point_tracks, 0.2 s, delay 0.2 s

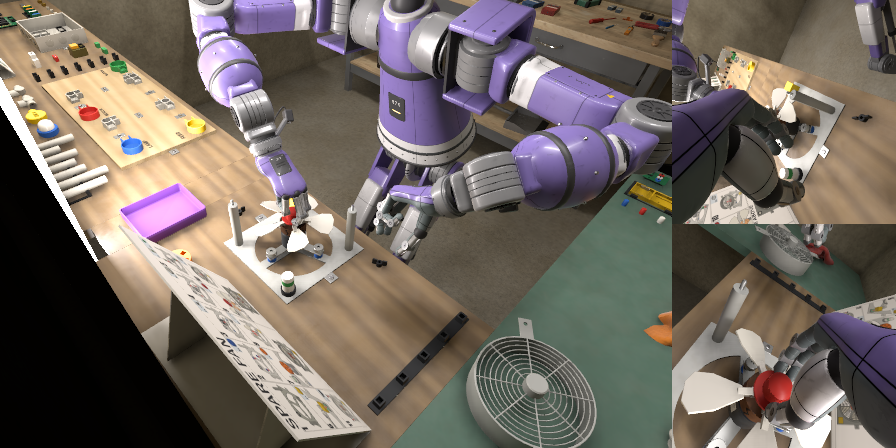R -95 -27 904, -5 71 70, 62 57 -54, 33, tips 15 23 125, 24 71 126, 7 71 126, -10 40 66. L 101 26 747, -41 77 50, 44 64 -63, 39, tips 15 -20 124, 24 -74 125, 6 -74 125, -10 -40 66. Base. Camera 727, 4 -72 -70
0: (289.1, 165.1, 0.820)
1: (283.7, 203.8, 0.918)
2: (297.7, 217.4, 0.889)
3: (0.015, 0.023, 0.125)
4: (0.024, 0.071, 0.126)
5: (0.007, 0.071, 0.126)
6: (-0.010, 0.040, 0.066)
10: (427.2, 182.5, 0.687)
11: (401.0, 248.8, 0.728)
12: (383.7, 226.8, 0.765)
13: (0.015, -0.020, 0.124)
14: (0.024, -0.074, 0.125)
15: (0.006, -0.074, 0.125)
16: (-0.010, -0.040, 0.066)
base: (0.000, 0.000, 0.000)

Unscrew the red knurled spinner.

0: (289.1, 164.6, 0.821)
1: (290.7, 201.9, 0.923)
2: (292.0, 218.5, 0.886)
5: (0.006, 0.072, 0.125)
10: (427.2, 182.5, 0.687)
11: (401.1, 248.9, 0.728)
12: (383.7, 226.8, 0.765)
14: (0.024, -0.073, 0.125)
